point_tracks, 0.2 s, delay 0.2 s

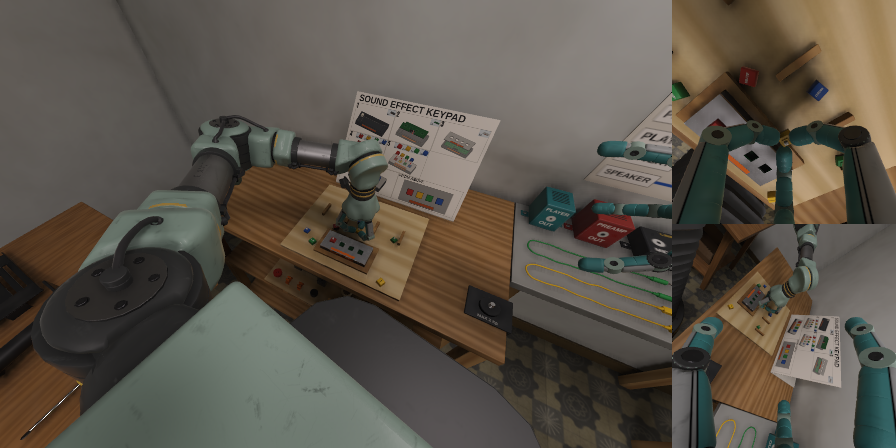R 358 -21 316, -66 -12 75, 42 -88 23, 142, tips 0 -82 147, 71 41 147, -71 41 147. L 63 22 676, 1 64 77, 54 -65 54, 13, tips 0 15 132, 13 -7 133, -13 -7 133. Base. Camera 570, 0 -65 -76
0: (790.3, 216.3, 0.227)
1: (592.4, 263.2, 0.298)
2: (611.9, 158.0, 0.335)
3: (0.000, -0.082, 0.147)
4: (0.071, 0.041, 0.147)
5: (-0.071, 0.041, 0.147)
10: (360.3, 200.7, 0.584)
11: (360.0, 226.9, 0.685)
12: (354.2, 234.7, 0.667)
13: (0.000, 0.015, 0.132)
14: (0.013, -0.007, 0.133)
15: (-0.013, -0.007, 0.133)
base: (0.000, 0.000, 0.000)

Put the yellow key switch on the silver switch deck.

0: (790.8, 216.4, 0.226)
1: (592.2, 263.4, 0.297)
2: (611.8, 157.9, 0.334)
10: (341.1, 211.7, 0.555)
11: (342.3, 238.9, 0.653)
12: (339.0, 244.2, 0.641)
13: (0.000, 0.009, 0.128)
14: (0.003, -0.002, 0.126)
15: (-0.003, -0.002, 0.126)
